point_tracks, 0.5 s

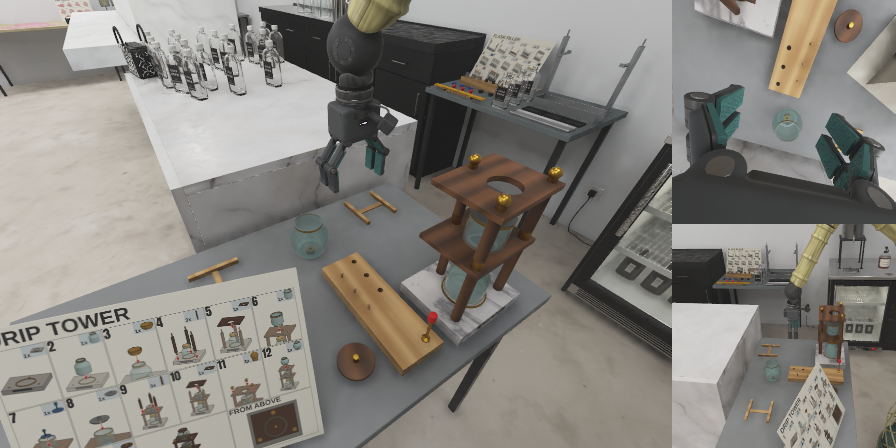R 34 -98 626, 2 77 64, -83 37 -41, 98. Camera 1382, 0 -77 -64
0: (352.9, 115.8, 0.549)
1: (374.8, 166.1, 0.651)
2: (327.1, 183.9, 0.602)

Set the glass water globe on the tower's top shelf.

0: (315.7, 148.2, 0.640)
1: (339.1, 187.9, 0.743)
2: (295.4, 204.6, 0.692)
